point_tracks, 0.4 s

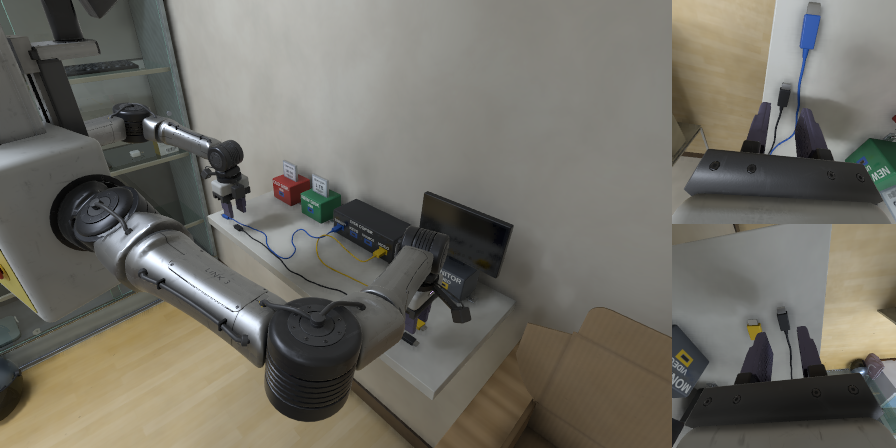R 156 191 760, 0 84 53, -69 39 -61, 33. L -305 -43 1132, 0 84 54, 69 -39 61, 33. Base. Camera 637, 0 -85 -53
0: (419.4, 271.5, 0.696)
1: (419.4, 310.6, 0.776)
2: (404.6, 324.7, 0.744)
10: (227.7, 172.3, 1.068)
11: (241.2, 205.6, 1.148)
12: (226.2, 211.9, 1.116)
base: (0.000, 0.000, 0.000)

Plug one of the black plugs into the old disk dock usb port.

0: (418.2, 274.6, 0.700)
1: (418.3, 313.1, 0.781)
2: (403.6, 327.2, 0.748)
10: (228.2, 174.9, 1.070)
11: (241.5, 207.9, 1.151)
12: (226.7, 214.3, 1.118)
